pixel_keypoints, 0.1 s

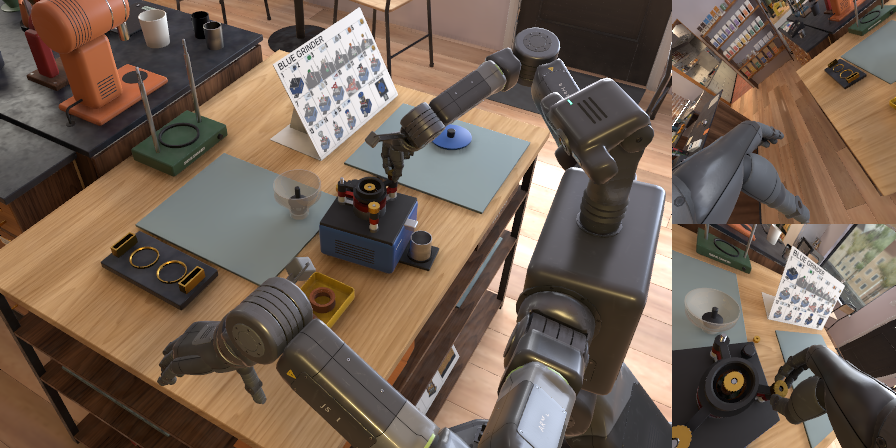R 136 -121 1531, 2 74 67, -28 -64 71, 16, tips 18 31 124, 24 62 126, 6 62 125, -11 43 56, -22 42 51. L -153 205 865, 2 73 68, 90 29 -34, 96, tips 15 12 123, 21 -106 124, 4 -106 125, -13 -107 122, -28 -104 102. Base. Camera 1142, -2 -73 -68

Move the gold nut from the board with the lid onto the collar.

R559358499556425503558417497t500515495i497488496m500493497r500500500l500500500 L370644500422754500349706500 B500500500
